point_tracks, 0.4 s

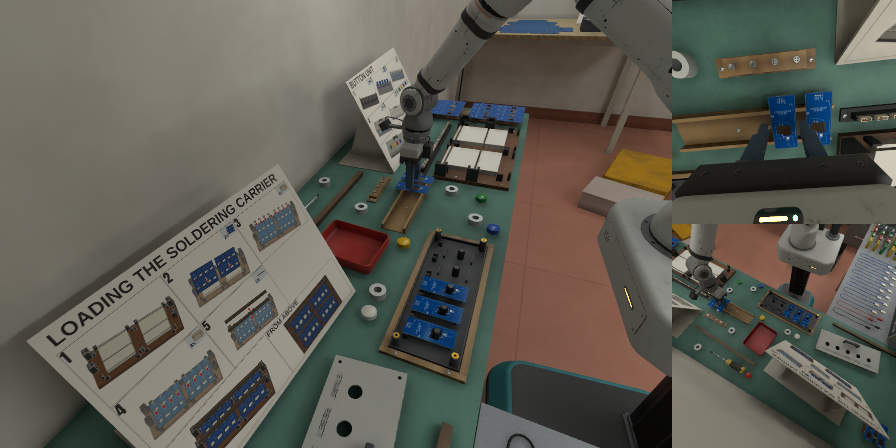R 212 -124 1002, 6 79 61, 44 -57 69, 44. Base. Camera 1370, -6 -79 -61
0: (414.7, 138.0, 0.928)
1: (407.9, 184.1, 0.980)
2: (414.8, 172.9, 1.024)
base: (0.000, 0.000, 0.000)

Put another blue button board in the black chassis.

0: (414.1, 143.6, 0.938)
1: (407.4, 189.0, 0.989)
2: (414.2, 177.6, 1.034)
